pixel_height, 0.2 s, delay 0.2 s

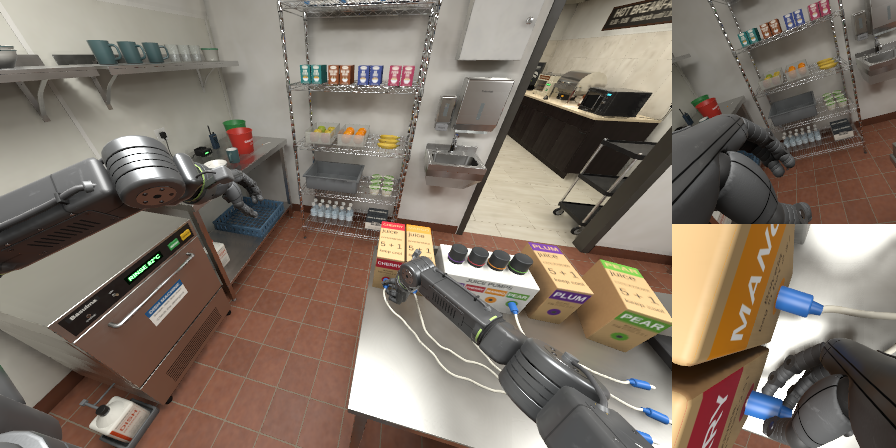R 172 626 477, -57 57 59, 54 80 -26, 10, tips 11 26 104, 27 49 105, 4 48 104, -8 36 47, -18 35 43. L -170 253 398, 38 90 23, 9 21 -97, 32, tips 13 -17 104, 20 -62 105, 5 -62 105, -8 -34 55, -18 -33 50. Base. Camera 683, 0 60 80, 100 0 0

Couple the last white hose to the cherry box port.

R386281058501500500490t505534483i490484494m500486493r500500500l500500500 L253205430500500500501t500500500i500500500m500500500r500500500l501500500 B500500500
